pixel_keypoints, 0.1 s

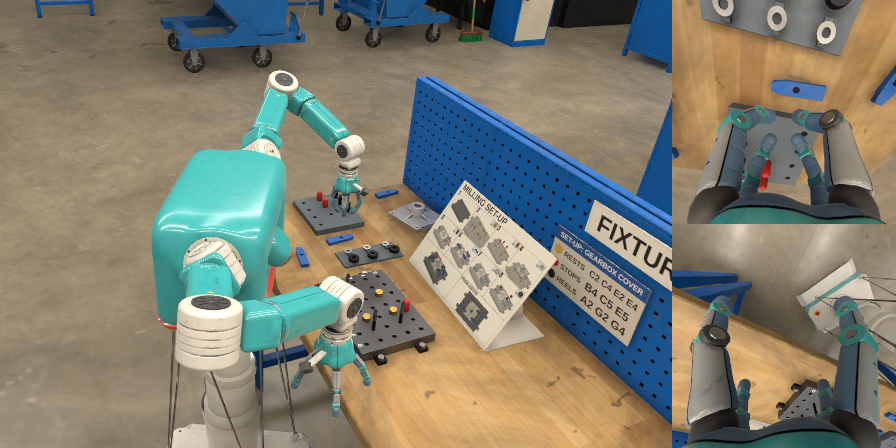R -9 318 1218, -7 85 53, -12 -53 84, 126, tips 0 -73 123, 72 0 123, 0 72 123, -72 0 123. L 29 -46 1927, -6 85 53, -15 52 -84, 28, tips 0 21 123, 21 0 123, 0 -21 123, -21 0 123. Base. Camera 1079, 6 -85 -53

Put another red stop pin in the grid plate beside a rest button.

R499668500t500500500i500500500m500500500 L511426501507484499509470503t500500500i501500500m500500500r499500500 B500500500
